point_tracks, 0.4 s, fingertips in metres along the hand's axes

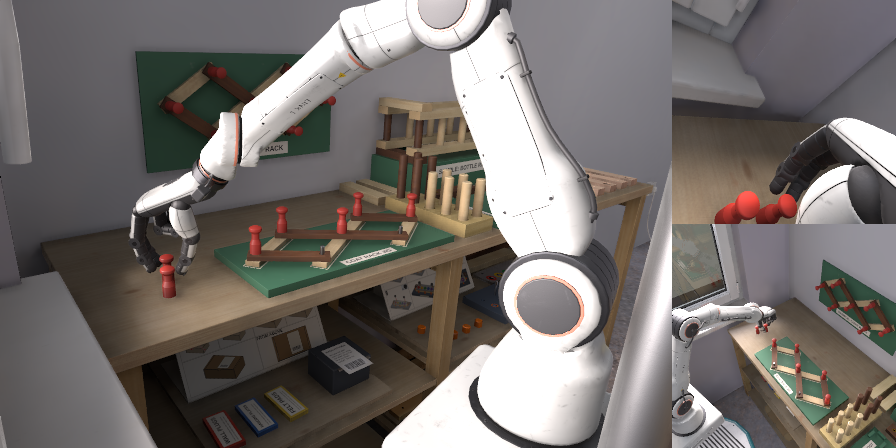R -319 73 957, -9 89 44, -97 -18 16, 34, tips 21 39 176, 34 94 178, 9 95 178, -14 57 94, -30 55 84. Base. Camera 444, 3 -94 -34
0: (163.0, 204.3, 0.904)
1: (179.8, 264.5, 0.953)
2: (153.8, 259.0, 0.961)
3 thumb: (0.021, 0.039, 0.176)
4 index: (0.034, 0.094, 0.178)
5 middle: (0.009, 0.095, 0.178)
6 ring: (-0.014, 0.057, 0.094)
7 little: (-0.030, 0.055, 0.084)
base: (0.000, 0.000, 0.000)

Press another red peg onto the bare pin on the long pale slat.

0: (162.6, 204.7, 0.904)
1: (177.4, 264.4, 0.954)
2: (155.2, 259.7, 0.961)
3 thumb: (0.021, 0.043, 0.176)
4 index: (0.034, 0.090, 0.178)
5 middle: (0.009, 0.091, 0.178)
